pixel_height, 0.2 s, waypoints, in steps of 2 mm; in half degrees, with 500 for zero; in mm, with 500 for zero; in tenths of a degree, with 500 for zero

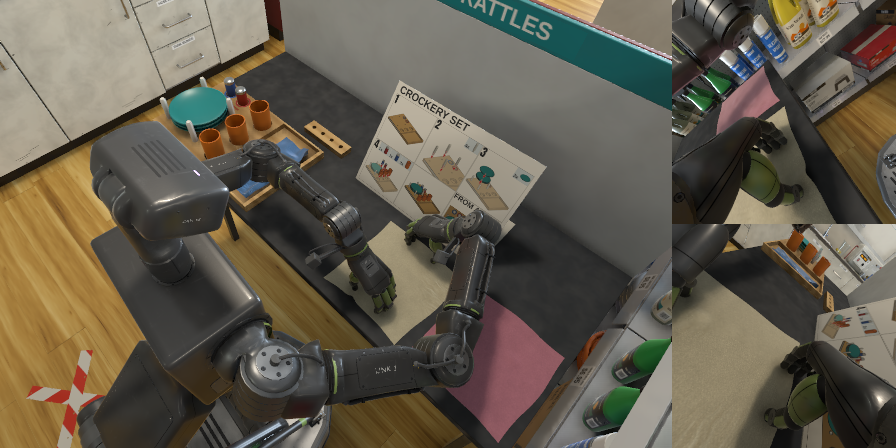R 221 938 570, -1 100 0, -68 -1 73, 62, tips 15 8 125, 21 85 126, 4 85 126, -13 86 121, -27 88 109. L 72 939 436, 0 100 -1, -69 1 72, 62, tips 15 -8 124, 21 -86 125, 4 -85 125, -13 -86 122, -28 -88 109. Base. Camera 1753, 0 82 57, 100 0 0

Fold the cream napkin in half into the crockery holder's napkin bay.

R421250405500500501483t500503500i500496500m500495500r500495500l500496500 L365297405500500500481t500495500i500505500m500505500r500505500l500506500 B500500500
